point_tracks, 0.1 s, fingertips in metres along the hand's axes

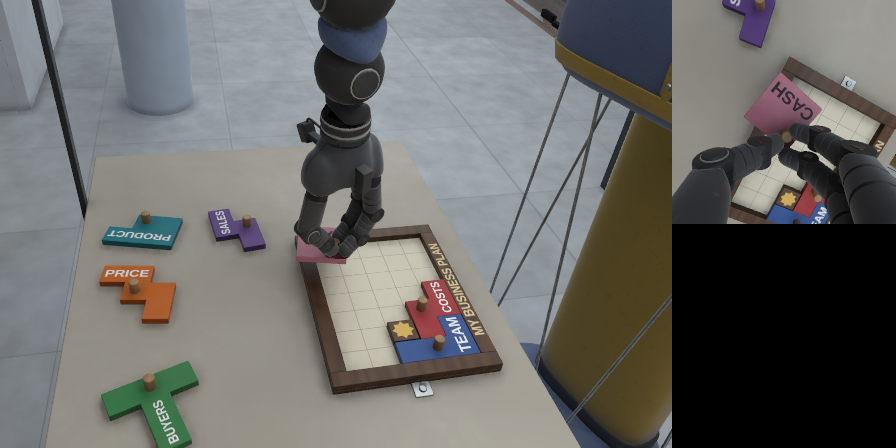R 2 23 844, -5 73 68, 81 -37 45, 0, tips 0 -12 176, 15 15 179, -15 5 175. Camera 620, 6 -79 -61
0: (341.1, 171.5, 0.762)
1: (330.3, 242.6, 0.839)
2: (342.0, 237.1, 0.848)
3 thumb: (0.000, -0.012, 0.176)
4 index: (0.015, 0.015, 0.179)
5 middle: (-0.015, 0.005, 0.175)

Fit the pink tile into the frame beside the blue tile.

0: (344.6, 192.9, 0.724)
1: (334.7, 263.9, 0.803)
2: (349.6, 262.1, 0.806)
3 thumb: (0.000, -0.003, 0.173)
4 index: (0.015, 0.004, 0.175)
5 middle: (-0.015, 0.004, 0.175)
